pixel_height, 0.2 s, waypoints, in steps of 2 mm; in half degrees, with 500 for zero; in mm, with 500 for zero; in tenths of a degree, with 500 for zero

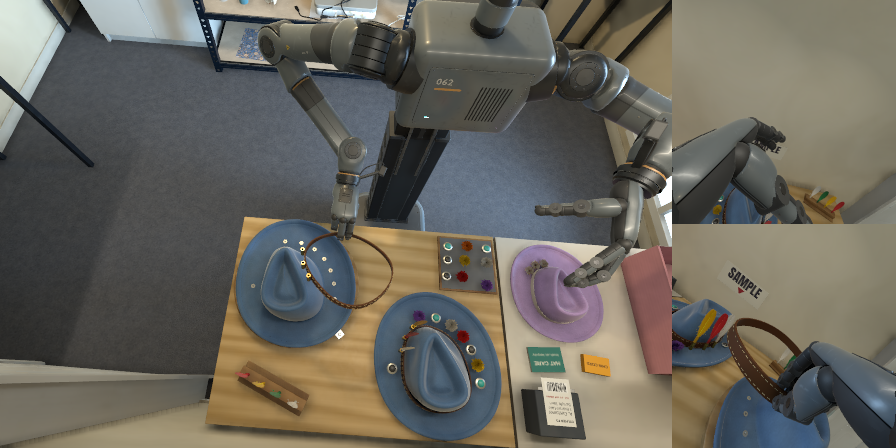R 60 912 363, -6 92 -39, -15 -40 -90, 3, tips 17 36 123, 24 55 125, 6 56 124, -13 42 58. L 374 519 193, -84 52 -16, -22 -5 98, 96, tips 17 13 122, 29 -106 123, 6 -107 125, -18 -107 121. Base. Camera 1963, 3 92 39, 100 -4 0

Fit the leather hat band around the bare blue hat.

R338234526500518500497t501506498i500496499m500499499r500500500 L558243722 B500500500
